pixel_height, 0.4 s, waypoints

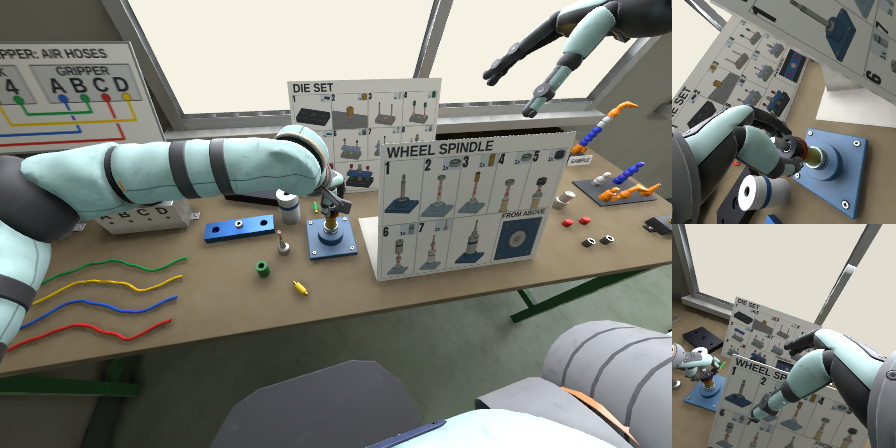R 218 106 299, -47 88 0, -1 0 100, 81, tips 13 -10 103, 18 89 104, 3 90 105. L 4 365 333, -1 100 -1, -42 -1 -91, 32, tips 13 -18 104, 20 -63 105, 6 -62 105. Base. Head -15 44. Camera 492, 3 79 62, 100 -4 0

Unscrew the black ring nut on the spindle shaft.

R511088385t500500500i500500500 L330205126500603499502t500503501i500501500m500500500 B500500500 E500500
